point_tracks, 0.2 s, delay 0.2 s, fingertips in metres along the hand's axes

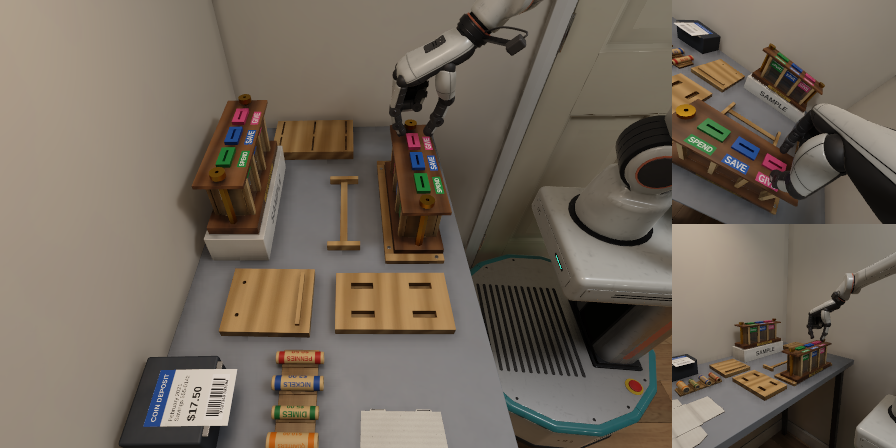R 170 -206 795, 1 70 71, -100 -2 3, 20, tips 21 38 177, 22 95 178, 9 62 99, -14 57 89, -30 56 80. Base. Camera 620, -3 -68 -73
0: (423.2, 71.1, 0.710)
1: (423.6, 126.9, 0.795)
2: (404.9, 126.7, 0.796)
3 thumb: (0.021, 0.038, 0.177)
4 index: (0.022, 0.095, 0.178)
5 middle: (0.009, 0.062, 0.099)
6 ring: (-0.014, 0.057, 0.089)
7 little: (-0.030, 0.056, 0.080)
base: (0.000, 0.000, 0.000)

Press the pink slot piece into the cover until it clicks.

0: (423.4, 69.1, 0.706)
1: (423.9, 125.3, 0.791)
2: (405.1, 125.2, 0.792)
5 middle: (0.009, 0.062, 0.104)
6 ring: (-0.014, 0.057, 0.093)
7 little: (-0.030, 0.056, 0.084)
